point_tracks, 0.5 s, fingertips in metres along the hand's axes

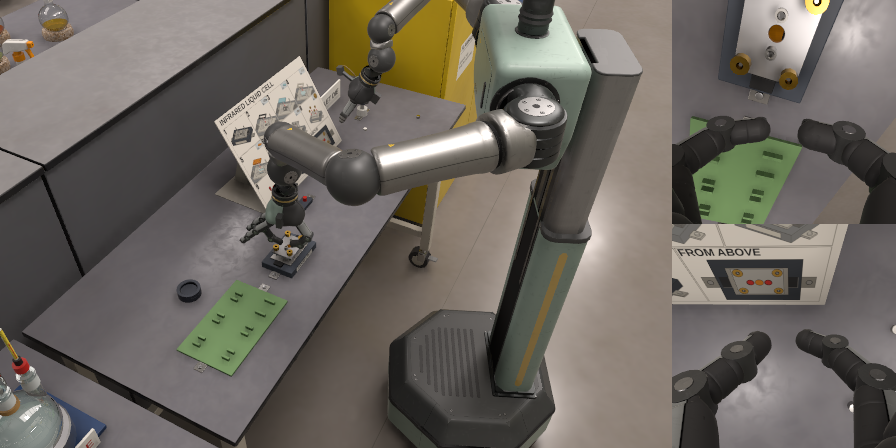R 30 -330 1849, -41 53 74, 42 -61 67, 17, tips 0 -18 145, 23 103 129, 0 16 146, -23 102 130. L -122 51 1504, -4 75 67, 97 19 -16, 17, tips 0 18 129, 23 -103 129, 0 -17 131, -23 -103 129. Base. Camera 1146, 0 -74 -67
0: (362.4, 86.3, 1.760)
1: (342.3, 117.1, 1.836)
2: (347.4, 111.1, 1.861)
3 thumb: (0.000, -0.018, 0.145)
4 index: (0.023, 0.103, 0.129)
5 middle: (0.000, 0.016, 0.146)
6 ring: (-0.023, 0.102, 0.130)
10: (284.5, 206.7, 1.424)
11: (292.6, 245.4, 1.501)
12: (278.2, 242.4, 1.507)
13 thumb: (0.000, 0.018, 0.129)
14 index: (0.023, -0.103, 0.129)
15 middle: (0.000, -0.017, 0.131)
16 ring: (-0.023, -0.103, 0.129)
base: (0.000, 0.000, 0.000)

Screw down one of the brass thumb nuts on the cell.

0: (362.4, 86.4, 1.760)
1: (342.3, 117.1, 1.836)
2: (347.4, 111.2, 1.861)
3 thumb: (0.000, -0.019, 0.145)
10: (285.7, 211.1, 1.449)
11: (295.8, 246.4, 1.532)
12: (281.0, 247.5, 1.529)
16 ring: (-0.023, -0.102, 0.128)
